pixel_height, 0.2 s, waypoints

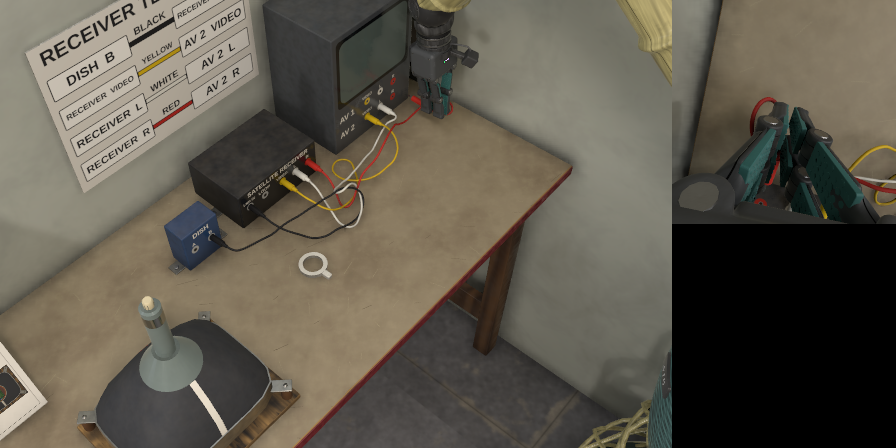R 163 1045 1175, 8 99 -7, -66 0 -75, 5. Base. Camera 1119, -2 77 64, 100 3 0

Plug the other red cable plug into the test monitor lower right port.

R430107061502502502495 B500500500
